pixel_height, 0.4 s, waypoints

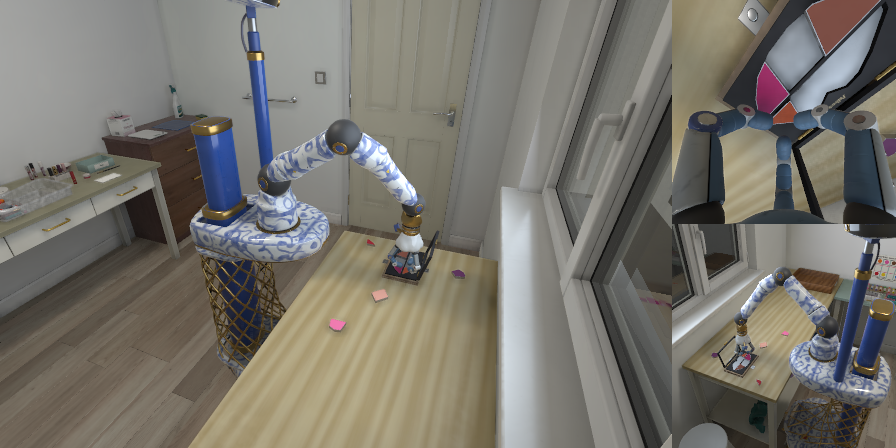R 246 774 1025, 1 100 0, 99 -1 -17, 26, tips 0 -22 131, 18 10 132, -17 10 132. Base. Camera 809, 0 50 87, 100 0 0

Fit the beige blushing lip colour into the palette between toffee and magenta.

R395268070500471500528t500487505i513508505m487507505 B500500500
